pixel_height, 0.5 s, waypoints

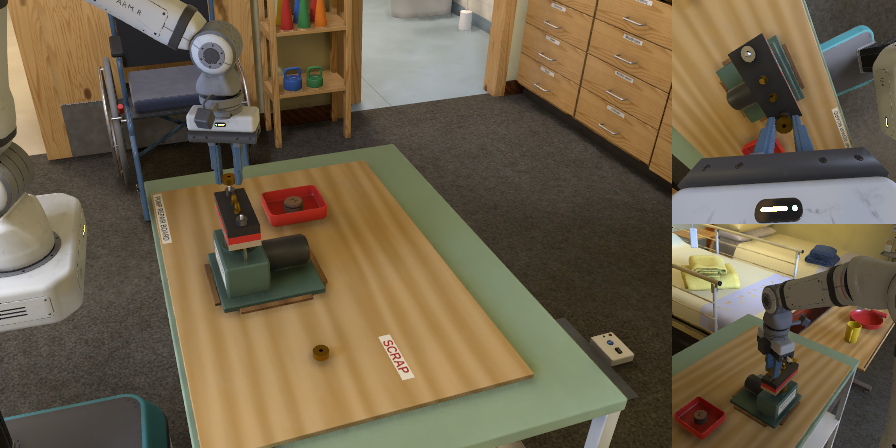R -185 550 1008, -1 100 0, -100 -1 6, 23. Base. Camera 746, 0 54 84, 100 0 0

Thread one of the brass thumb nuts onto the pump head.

R228179188500500500477
